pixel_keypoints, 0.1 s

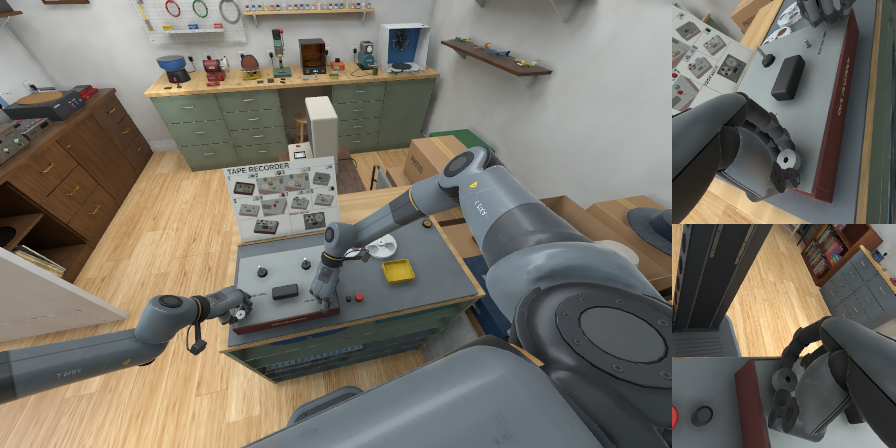R -25 235 703, -1 66 75, -46 67 -58, 9, tips 17 28 107, 25 63 109, 6 45 64, -13 41 57. L -281 264 656, 0 67 74, -59 60 -54, 17, tips 15 -29 124, 25 -64 125, 6 -62 124, -14 -58 121. Base. Head -19 49. Camera 753, 0 -66 -75

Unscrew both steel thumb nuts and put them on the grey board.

R489584497490606495491616500t501505498i500496498m500500500r500501499 L389608499403639504406627496t504490497i499506498m500501499r500500499
